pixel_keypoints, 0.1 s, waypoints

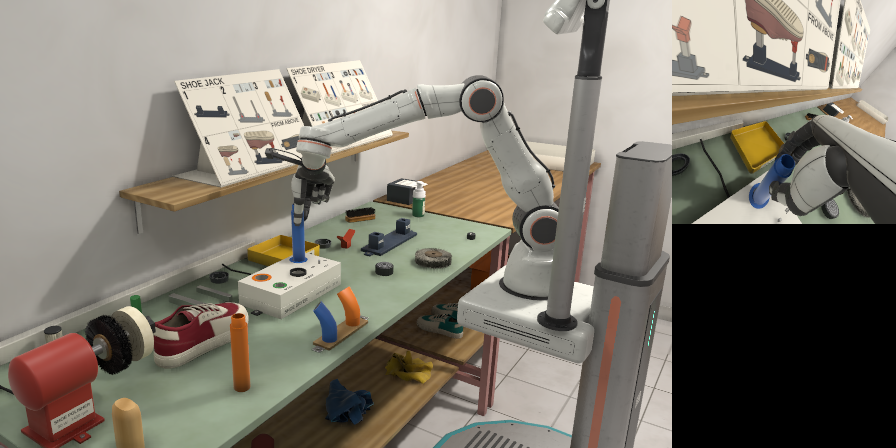R -104 -23 1784, -17 91 38, 8 -37 93, 26, tips 23 44 176, 33 94 178, 8 88 177, -15 61 80, -31 59 72. Base. Camera 762, 0 -95 -32

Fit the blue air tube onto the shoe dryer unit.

R468430499462491503463486495t501521493i498487497m500490496r500500500l501500500
